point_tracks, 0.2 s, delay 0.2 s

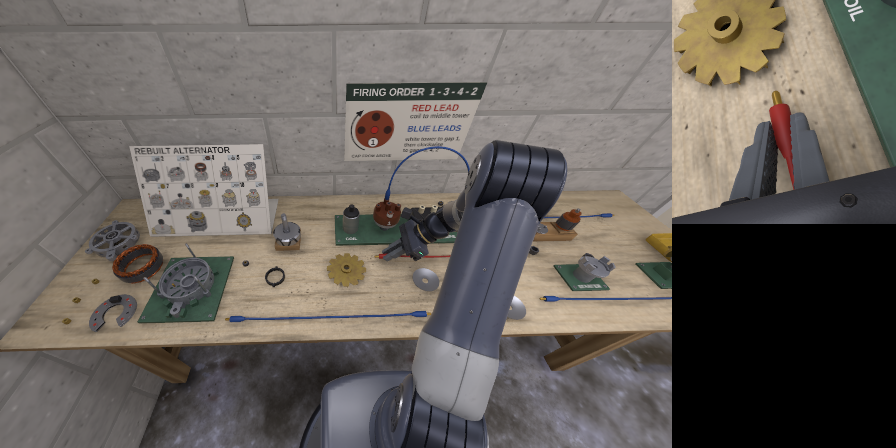R 161 95 783, -68 52 52, 0 -71 70, 14. Base. Head -2 46. Camera 663, 0 -69 -72
0: (419.2, 234.6, 0.721)
1: (387.2, 257.8, 0.772)
2: (385.6, 249.3, 0.795)
base: (0.000, 0.000, 0.000)
head: (-0.039, 0.802)

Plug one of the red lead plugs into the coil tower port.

0: (392.4, 215.6, 0.677)
1: (371.6, 245.7, 0.746)
2: (370.6, 240.3, 0.761)
